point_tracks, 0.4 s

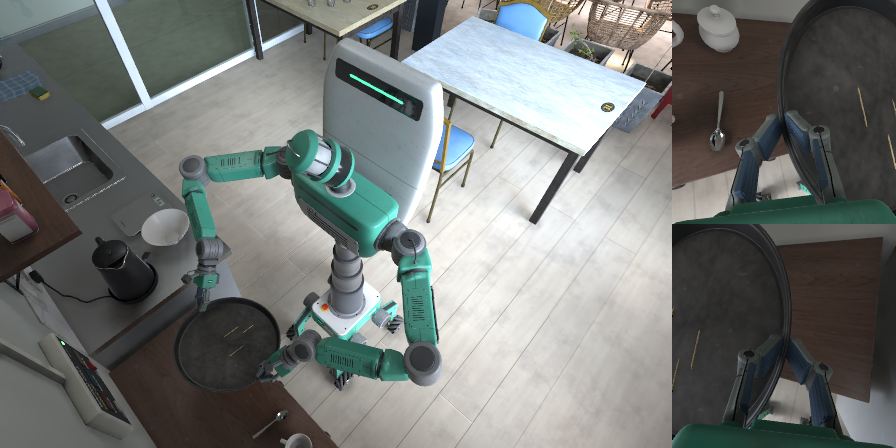R -480 297 1442, -18 98 12, -70 -21 69, 6. L -236 484 1295, -70 58 43, -60 -79 9, 6. Base. Camera 2305, -1 -61 -80
0: (204.7, 274.2, 1.428)
1: (201.8, 307.9, 1.434)
2: (198.4, 305.4, 1.451)
10: (285.2, 358.5, 1.243)
11: (258.7, 371.5, 1.296)
12: (263.4, 378.2, 1.293)
base: (0.000, 0.000, 0.000)

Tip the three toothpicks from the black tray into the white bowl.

0: (207.4, 263.6, 1.411)
1: (201.2, 298.0, 1.405)
2: (198.2, 296.3, 1.418)
10: (288.9, 347.2, 1.228)
11: (259.2, 362.2, 1.268)
12: (262.7, 367.9, 1.265)
